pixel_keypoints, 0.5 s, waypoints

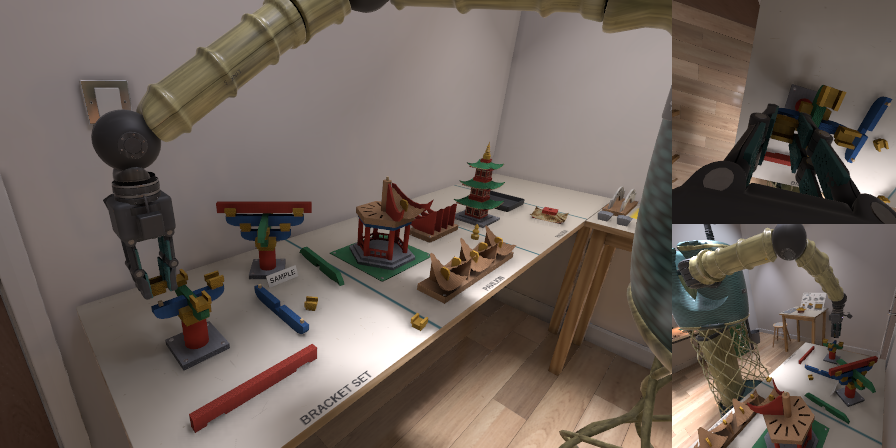R -304 93 615, -2 92 38, 74 -24 62, 27. Camera 502, 3 -92 -38

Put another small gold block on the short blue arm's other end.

R308487502307591505333579500
